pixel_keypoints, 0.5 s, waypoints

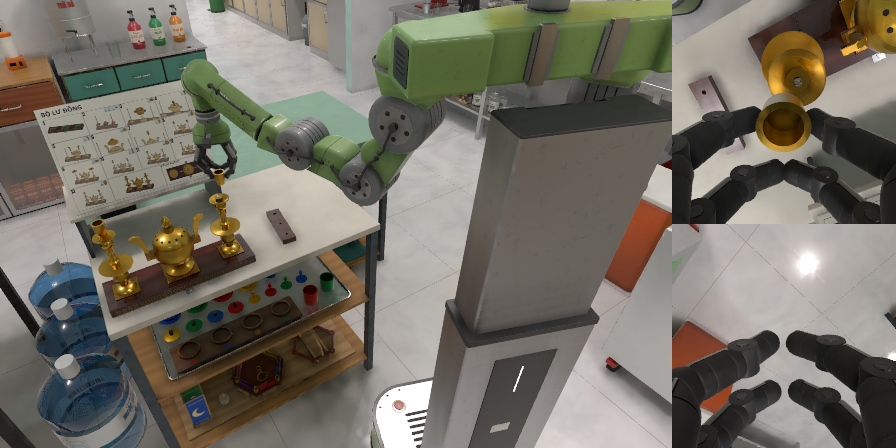R 730 -194 1363, 8 62 78, -97 -12 20, 3, tips 19 -10 146, 18 10 146, -18 10 147, -18 -10 147. L -316 -145 1215, 3 79 61, -100 6 -3, 23, tips 18 19 146, 18 -20 146, -18 -6 142, -18 7 142. Base. Camera 901, -3 -79 -61

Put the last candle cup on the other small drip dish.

R751358500743404499730403501t500500500i500500500m500500500r500500500 L370370500374430500384429500t500487495i500520493m500506497r500495498 B500500500
